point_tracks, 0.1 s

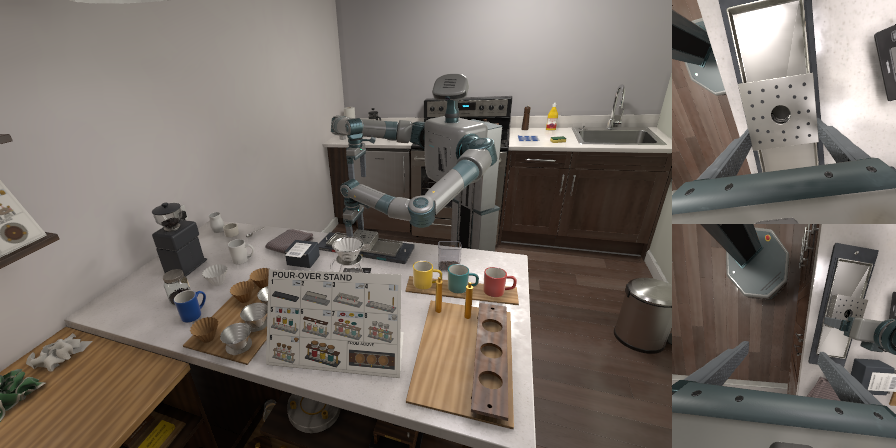R 110 -219 1885, 10 89 44, -43 44 -79, 128. L 97 69 1796, 13 86 49, -43 49 -76, 108. Base. Camera 923, -10 -89 -45
0: (355.5, 154.7, 1.832)
1: (362.9, 173.3, 1.943)
2: (351.3, 183.8, 1.827)
10: (352.9, 215.4, 1.737)
11: (350.3, 245.0, 1.747)
12: (360.8, 230.8, 1.844)
base: (0.000, 0.000, 0.000)

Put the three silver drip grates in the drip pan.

0: (355.6, 154.7, 1.831)
1: (362.9, 173.3, 1.943)
2: (351.3, 183.8, 1.826)
10: (353.8, 215.5, 1.744)
11: (351.0, 244.6, 1.752)
12: (360.8, 232.5, 1.844)
